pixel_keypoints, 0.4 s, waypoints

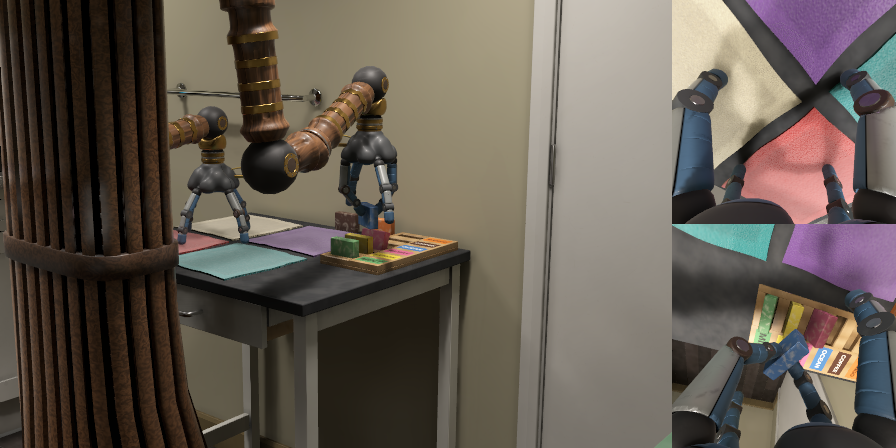R 75 -35 2053, 0 98 20, 94 -7 35, 16, tips 0 -18 177, 115 0 177, 0 18 178, -116 0 176. L -314 19 2322, 0 98 20, 76 13 -64, 195, tips 0 110 179, 110 0 179, 0 -110 179, -110 0 179. Base. Camera 1327, 0 -98 -20

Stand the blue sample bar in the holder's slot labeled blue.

R548395547545470546550469547t500514492i500500500m500480487r500500500 L378441500407518500352501500
